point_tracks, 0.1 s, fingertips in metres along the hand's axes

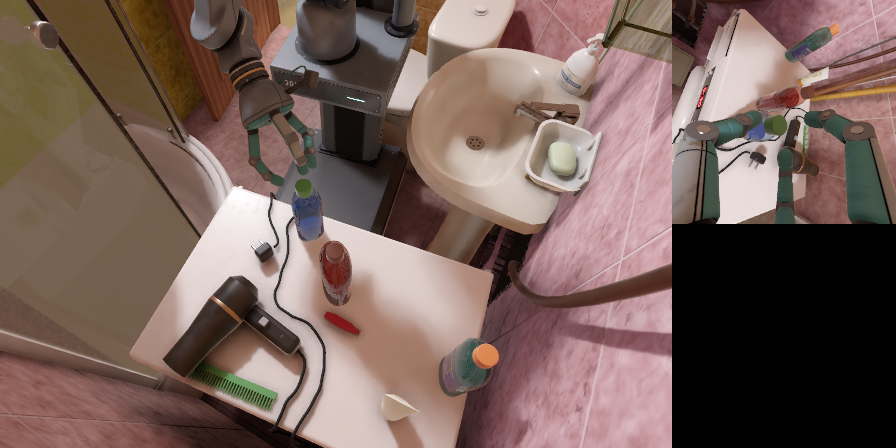R -66 -93 662, 45 88 17, -58 43 -69, 56, tips 0 -37 146, 30 17 146, -30 20 146. Camera 741, -2 -48 -88
0: (261.7, 101.8, 0.642)
1: (310.2, 160.5, 0.688)
2: (280.9, 175.6, 0.636)
3 thumb: (0.000, -0.037, 0.146)
4 index: (0.030, 0.017, 0.146)
5 middle: (-0.030, 0.020, 0.146)

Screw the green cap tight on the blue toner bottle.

0: (258.0, 61.5, 0.621)
1: (308.0, 125.1, 0.667)
2: (278.1, 137.5, 0.616)
3 thumb: (0.000, -0.034, 0.147)
4 index: (0.031, 0.018, 0.146)
5 middle: (-0.031, 0.018, 0.146)
